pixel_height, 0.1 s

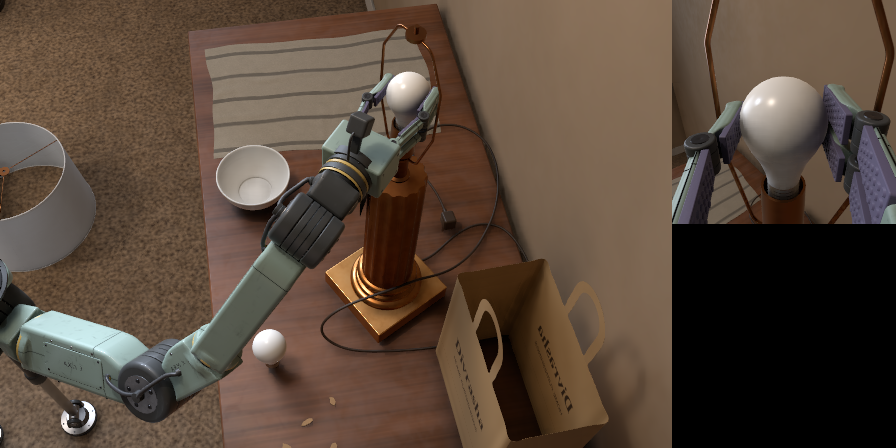R 96 776 682, 52 1 85, 85 0 -52, 55. Camera 1338, 0 85 53, 100 0 0

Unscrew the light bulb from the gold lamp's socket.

R406095563501507499492
